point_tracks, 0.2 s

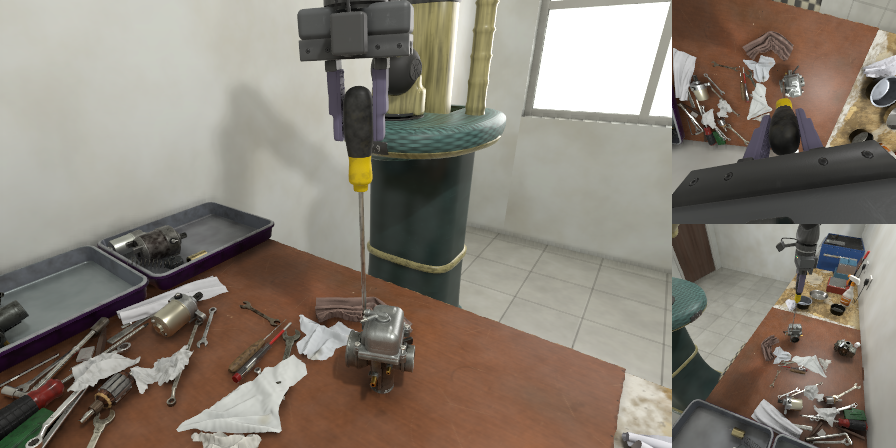R 26 -106 446, 5 92 40, 97 5 -25, 33. Camera 437, -3 -91 -41
0: (354.8, 6.4, 0.398)
1: (335.3, 128.2, 0.452)
2: (382.0, 127.8, 0.439)

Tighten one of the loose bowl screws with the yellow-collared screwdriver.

0: (353.6, 6.3, 0.398)
1: (338.4, 128.0, 0.451)
2: (376.6, 127.7, 0.440)
